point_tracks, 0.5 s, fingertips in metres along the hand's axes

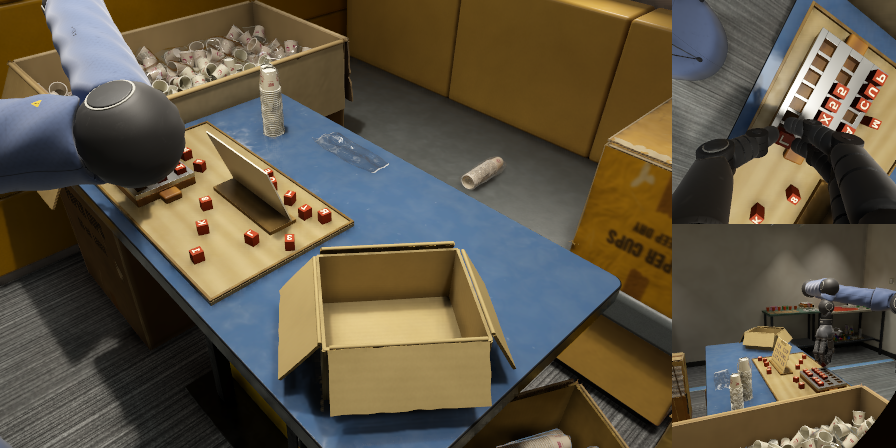R -428 -113 1198, -3 68 73, 41 -66 64, 10, tips 0 -18 176, 15 9 175, -15 20 179. Base. Camera 1492, 0 -78 -62
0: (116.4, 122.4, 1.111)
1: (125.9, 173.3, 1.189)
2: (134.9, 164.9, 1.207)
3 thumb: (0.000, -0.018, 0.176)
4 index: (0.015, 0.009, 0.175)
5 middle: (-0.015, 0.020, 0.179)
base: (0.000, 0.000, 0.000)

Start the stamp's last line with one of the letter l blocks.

0: (116.8, 123.9, 1.114)
1: (128.3, 172.9, 1.196)
2: (134.3, 167.2, 1.209)
3 thumb: (0.000, -0.012, 0.173)
5 middle: (-0.015, 0.009, 0.175)
